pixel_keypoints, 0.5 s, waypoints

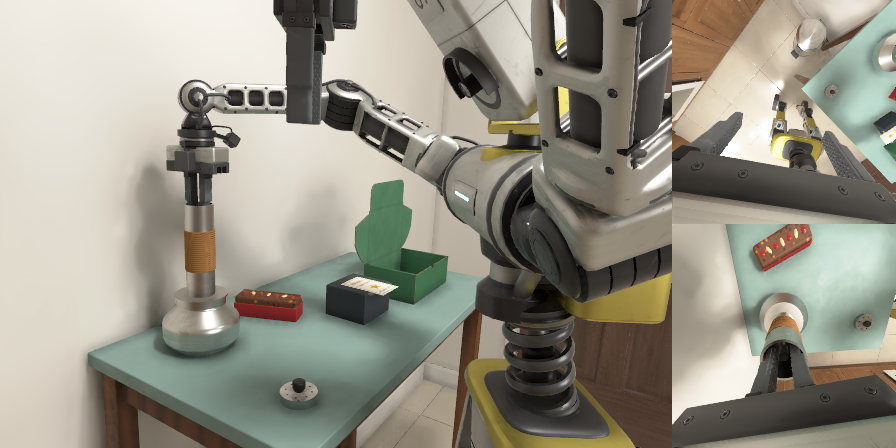R -263 -27 904, -3 98 20, 91 11 -39, 18. L -29 -107 448, -3 98 20, 3 -20 98, 110. Base. Camera 440, 3 -98 -20

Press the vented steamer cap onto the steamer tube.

R366333473359431474376433473 L472134499 B500500500
